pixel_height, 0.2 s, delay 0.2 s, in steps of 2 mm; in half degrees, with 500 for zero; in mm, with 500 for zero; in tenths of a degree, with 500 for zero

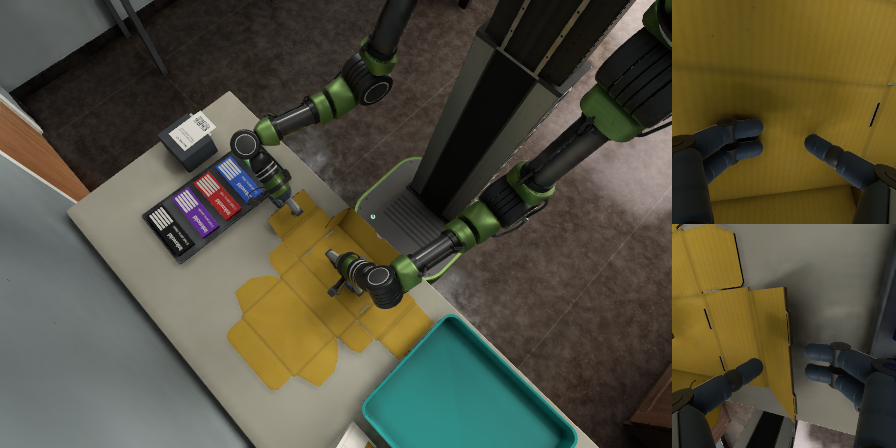R -115 1112 429, 21 95 -22, -66 31 68, 40, tips 0 -29 129, 12 28 131, -12 27 131. L 38 1136 249, -16 98 11, -68 -19 71, 39, tips 0 29 129, 12 -28 131, -12 -28 130. Base. Camera 1943, 2 94 33, 100 -2 0

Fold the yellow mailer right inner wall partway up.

R289211411497500497501t500501500i500500500m500500501 L342274398502500502508t500500500i500496502m500487508 B500500500
